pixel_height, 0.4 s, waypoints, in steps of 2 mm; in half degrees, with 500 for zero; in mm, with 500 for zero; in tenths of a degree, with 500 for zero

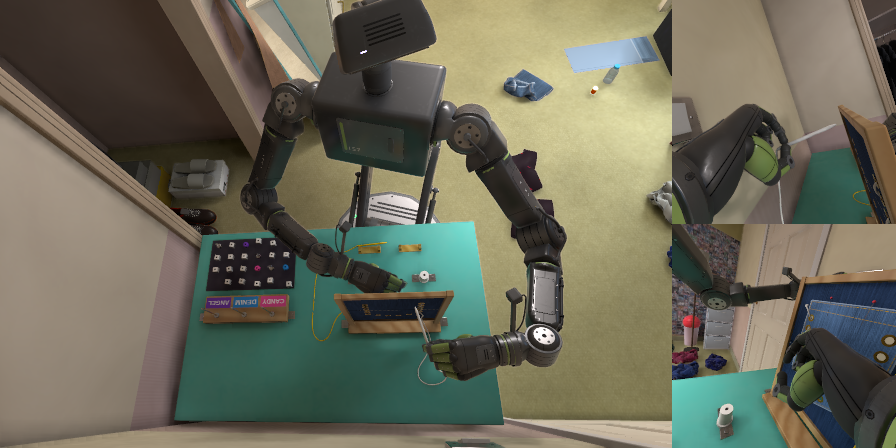R 29 1030 284, 72 70 -1, 57 -59 -57, 6, tips 18 32 107, 18 62 107, 6 43 74, -10 41 66, -21 39 60. L 68 874 96, -82 57 10, 57 77 30, 0, tips 19 -37 107, 20 -52 108, 7 -45 63, -10 -43 56, -22 -42 51. Base. Camera 1206, -13 91 41, 99 14 0

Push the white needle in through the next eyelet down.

R406286083468492508501t500500500i500500500m500500499r500500500l500500500 L418352116485526494500t498490494i501511492m500500500r500500501l500500500 B500500500
